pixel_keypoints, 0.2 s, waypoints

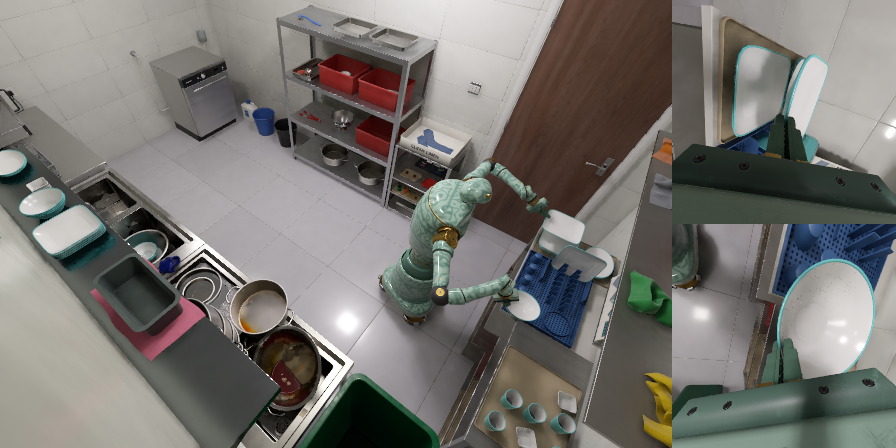R 857 404 1646, 39 60 70, 91 -15 -38, 2. L 1322 -46 2038, 69 72 5, 40 -33 -85, 3. Base. Camera 2499, 1 -65 -76

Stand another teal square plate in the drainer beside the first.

R667602500666618498669617501 L696467500710487503708488497 B500500500
